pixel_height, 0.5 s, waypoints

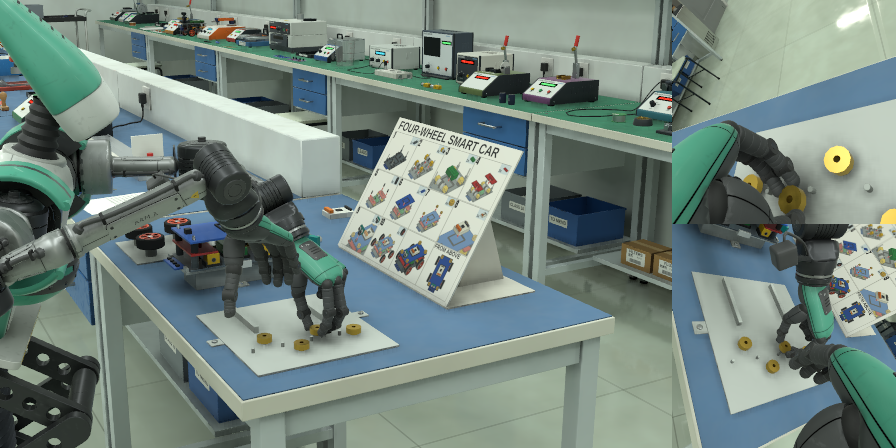R -121 445 1231, 0 100 0, 34 0 94, 96, tips 15 -21 118, 21 114 119, 4 115 121, -12 116 117, -27 111 98. L -36 562 1414, 0 100 0, -82 0 58, 17, tips 15 -31 124, 24 -63 125, 7 -63 125, -10 -41 58, -22 -40 52. Base. Camera 583, 0 27 96, 100 1 0

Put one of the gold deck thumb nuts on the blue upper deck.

R250294138500498500500t500501500i499500500m500500500r500500500l500502498 L310282070500470501485t501488497i499506499m500504498r500499498l501500500 B500500500
